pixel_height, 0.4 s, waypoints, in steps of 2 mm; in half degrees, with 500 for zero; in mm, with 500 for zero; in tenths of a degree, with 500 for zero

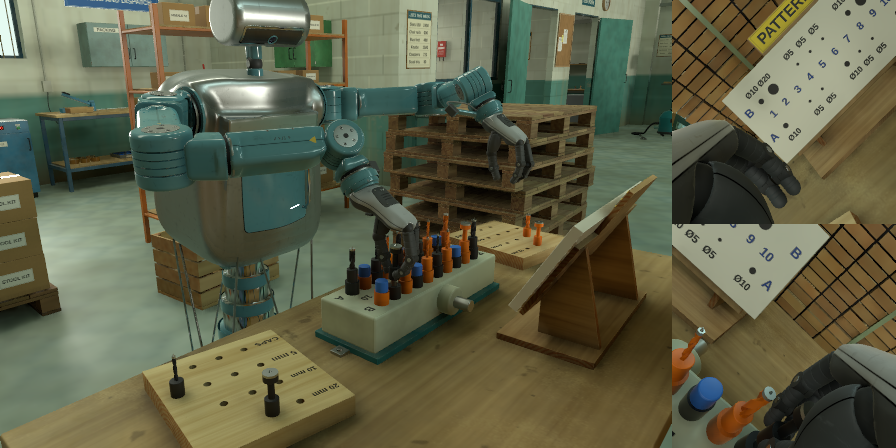R 90 312 809, 0 100 0, 72 0 -69, 10, tips 16 35 124, 23 59 125, 6 59 124. L 376 229 1153, 0 100 0, -72 0 69, 28, tips 15 -25 124, 24 -68 125, 6 -68 125. Base. Camera 1238, -1 28 96, 100 2 0

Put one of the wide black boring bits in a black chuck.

R393276456500500500490t503526489i498485494m500489495 L505175504500500500500t500500500i500500500m500499500 B500500500
